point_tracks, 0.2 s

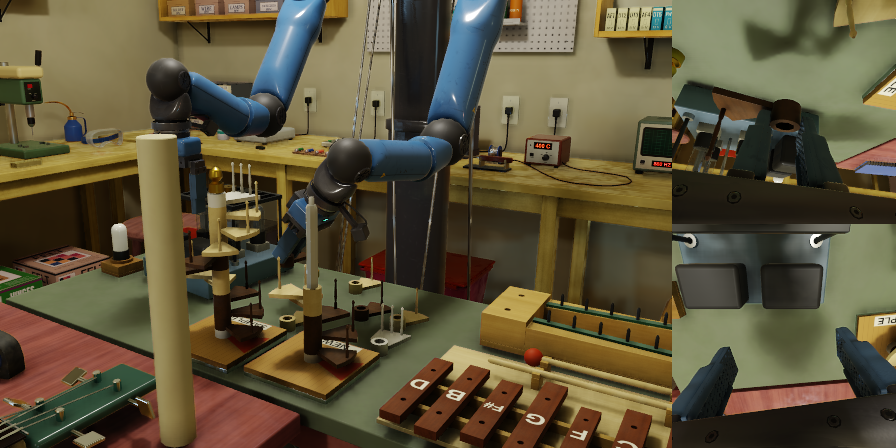R -295 -39 1183, 0 96 26, 87 13 -47, 94. L -90 50 1169, -50 69 51, -53 22 -82, 27. Camera 461, 0 -96 -26
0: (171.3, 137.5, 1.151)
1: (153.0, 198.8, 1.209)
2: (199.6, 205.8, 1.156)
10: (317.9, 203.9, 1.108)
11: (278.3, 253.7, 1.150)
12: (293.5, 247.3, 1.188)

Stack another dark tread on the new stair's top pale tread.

0: (171.2, 137.6, 1.151)
1: (152.8, 198.9, 1.209)
2: (199.4, 205.9, 1.156)
10: (323.9, 195.6, 1.091)
11: (282.9, 247.7, 1.126)
12: (292.8, 241.9, 1.161)
